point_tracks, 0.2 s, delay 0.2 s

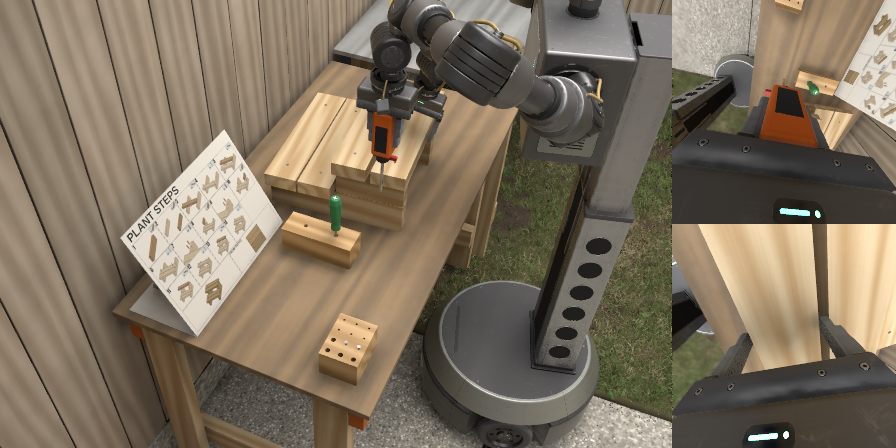R 198 -249 1858, -19 65 74, -92 -38 9, 95. L 99 -177 1455, -1 71 70, -92 -28 27, 42. Base. Camera 1338, 0 -72 -70
0: (423.9, 91.6, 1.770)
1: (431.3, 135.7, 1.853)
2: (390.5, 119.7, 1.863)
10: (386.8, 86.5, 1.371)
11: (369.3, 132.6, 1.464)
12: (397.7, 140.0, 1.447)
base: (0.000, 0.000, 0.000)

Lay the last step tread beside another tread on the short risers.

0: (425.3, 91.1, 1.768)
1: (429.3, 135.3, 1.855)
2: (389.3, 117.0, 1.860)
10: (386.9, 86.0, 1.371)
11: (373.1, 133.1, 1.461)
12: (394.1, 138.6, 1.448)
